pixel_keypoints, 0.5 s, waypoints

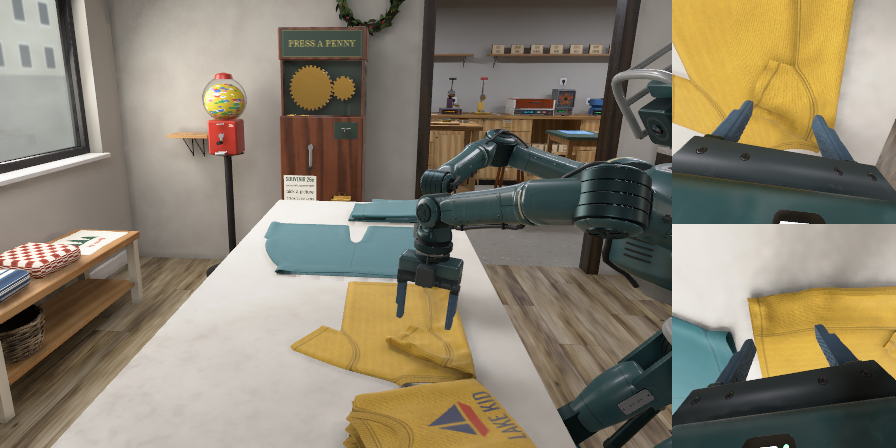R 227 109 1195, -1 96 28, 9 28 -96, 83. L 168 176 956, -6 95 29, 91 17 -37, 83. Base. Camera 1296, 0 -96 -27

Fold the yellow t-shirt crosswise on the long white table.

R596489503594552498590572509 L589543501606640500560622500 B500500500
